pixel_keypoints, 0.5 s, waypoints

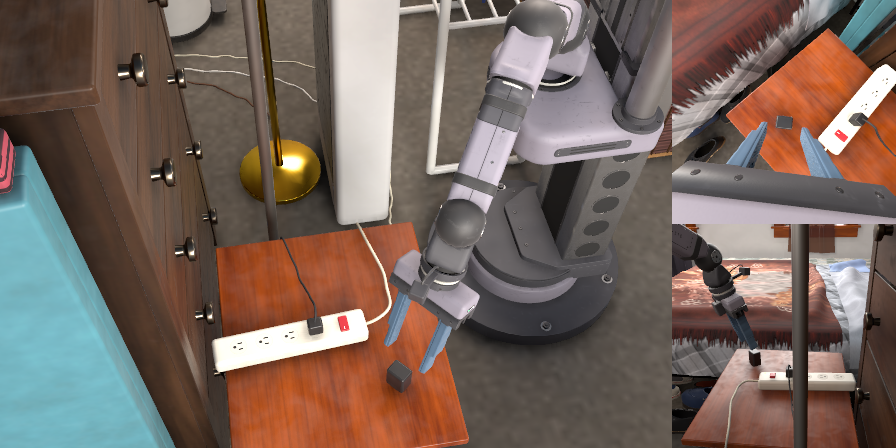R 118 204 1303, -21 76 62, -74 -53 40, 62. Camera 1746, -2 -59 -81

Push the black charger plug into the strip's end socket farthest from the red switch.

R579656536579751535541706533
